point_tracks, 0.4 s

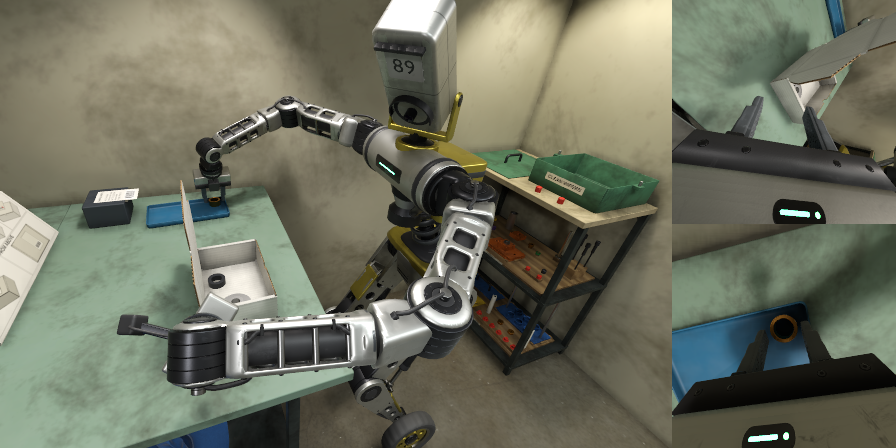R -424 -91 1175, -20 63 75, 91 -16 38, 46. L -218 170 560, -33 15 93, 45 -84 30, 56. Base. Camera 599, 7 -85 -52
0: (210.6, 171.3, 1.085)
1: (203.1, 198.1, 1.163)
2: (223.1, 195.6, 1.188)
10: (201.1, 337.2, 0.448)
11: (216.4, 304.6, 0.571)
12: (190.5, 347.6, 0.549)
base: (0.000, 0.000, 0.000)

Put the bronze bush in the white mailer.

0: (210.9, 173.9, 1.094)
1: (203.4, 200.4, 1.172)
2: (223.3, 197.9, 1.197)
10: (201.1, 336.8, 0.448)
11: (216.3, 304.2, 0.571)
12: (190.4, 347.2, 0.548)
